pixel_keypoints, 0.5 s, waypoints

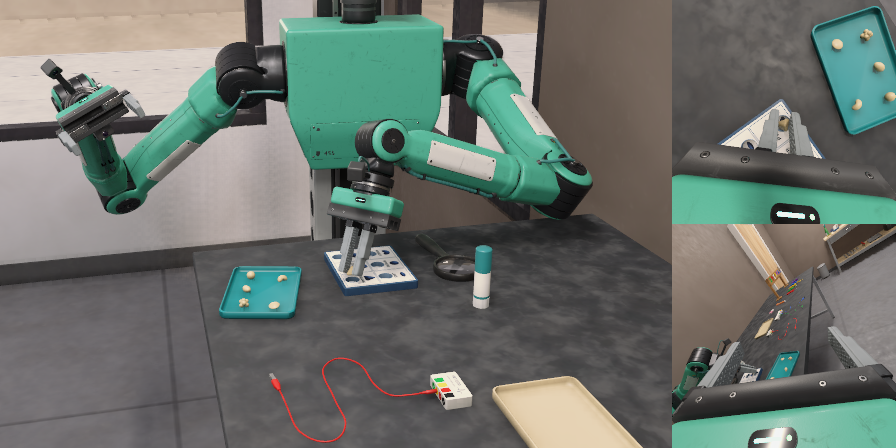R -378 -157 1344, 49 37 -79, -80 54 -24, 110. L 25 69 1308, -24 97 -4, -85 -19 49, 14. Camera 571, -1 -93 -36

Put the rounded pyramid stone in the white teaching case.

R254329500305327500237388500 L533461502508565501524571503
